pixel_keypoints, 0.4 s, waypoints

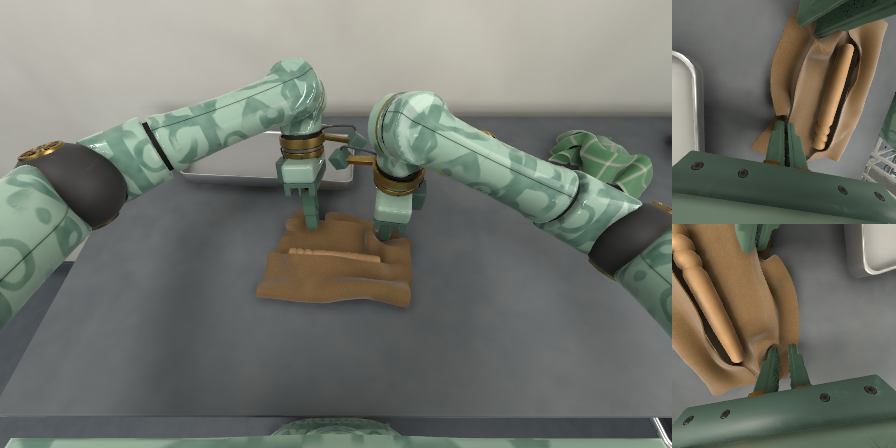R 84 7 525, 0 57 82, 15 -81 57, 14. L -42 -7 540, 7 86 51, -12 51 -85, 2. Base. Head 0 55. Camera 1317, 0 -57 -82

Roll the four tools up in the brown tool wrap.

R559431494547520489549487502 L467395502473499498477488506 B500500500
